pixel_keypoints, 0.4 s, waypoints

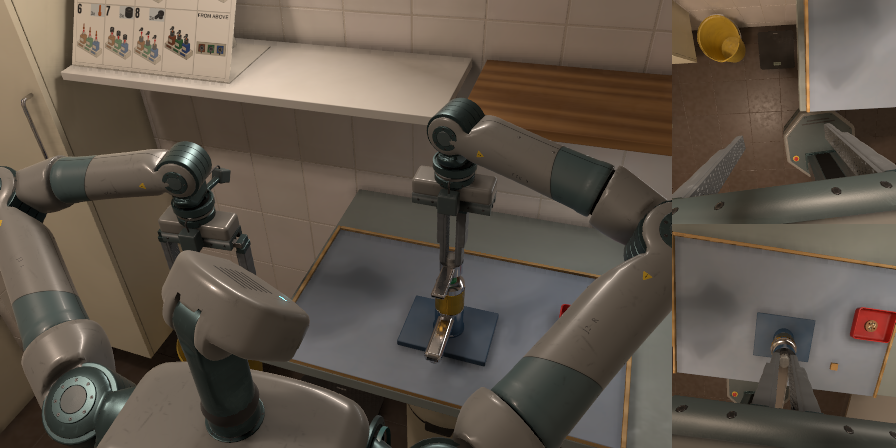R 204 55 1114, 9 78 62, 92 18 -35, 15. L -218 116 1155, 8 78 62, 95 12 -28, 128. Camera 965, -8 -78 -62

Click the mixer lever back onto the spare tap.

R616478514608556511619559516 L367518500417602500345584500
